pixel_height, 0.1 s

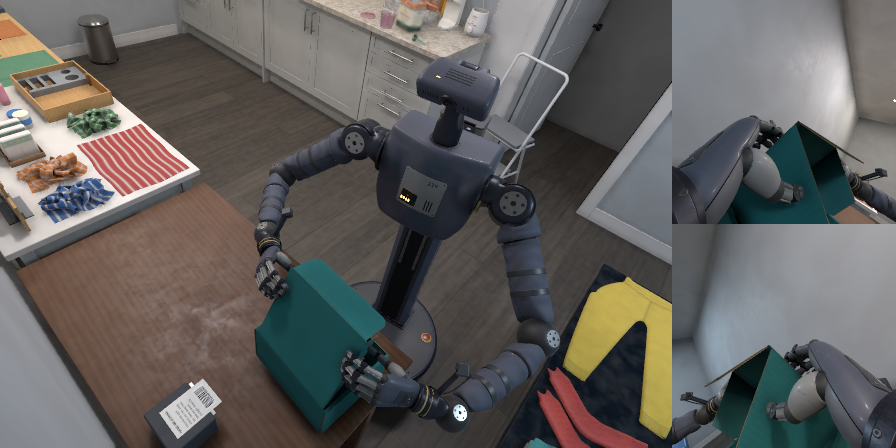R -18 796 571, 70 12 -71, -54 -55 -63, 60, tips 15 11 125, 21 87 126, 4 85 126, -13 83 121, -28 82 109. L 142 796 401, -66 12 74, 66 56 50, 74, tips 15 -1 125, 21 -91 126, 4 -91 125, -12 -92 122, -28 -92 108. Base. Camera 1057, 8 71 70, 99 -11 0

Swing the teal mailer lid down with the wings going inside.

R295283257497500503501t500498500i500499500m500499500r500500500l500500500 L363352257498500502498t499497500i500500500m500500500r500500500l500499500 B500500500
